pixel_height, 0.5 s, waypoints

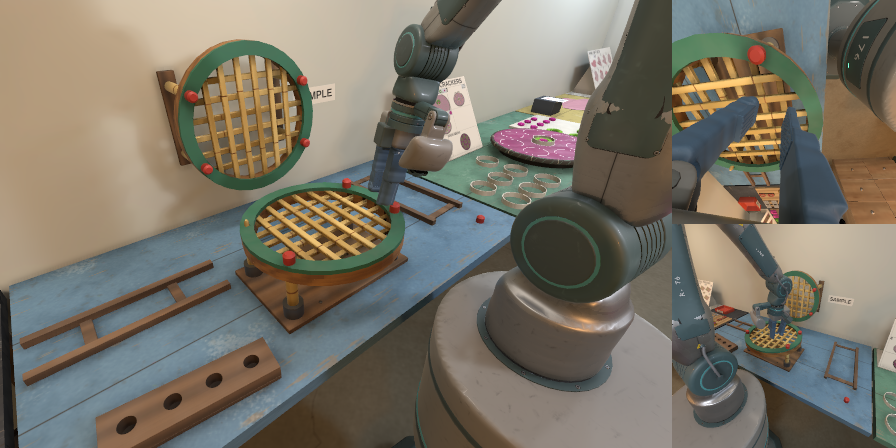R 94 310 578, -18 98 -6, 26 -1 -96, 33. Base. Camera 516, 0 54 84, 100 0 0

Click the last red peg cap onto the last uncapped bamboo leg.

R444188165504506488500 B500500500
